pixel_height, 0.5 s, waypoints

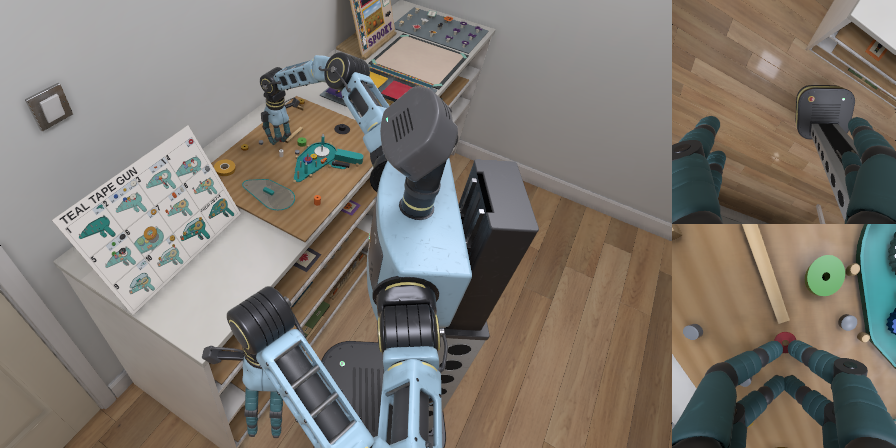R -144 1018 1284, 0 100 1, 64 1 -77, 4, tips 18 -9 131, 19 11 132, -19 6 130, -19 -5 130. L -66 767 313, 0 100 0, 3 0 100, 112, tips 19 66 131, 19 -66 131, -19 -66 131, -19 66 131. Base. Camera 1064, 4 75 66, 100 -6 0

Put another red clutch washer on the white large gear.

R303136070499563500496t500510496i500485493m500490495r500510495 L269387297500500500500 B500500500
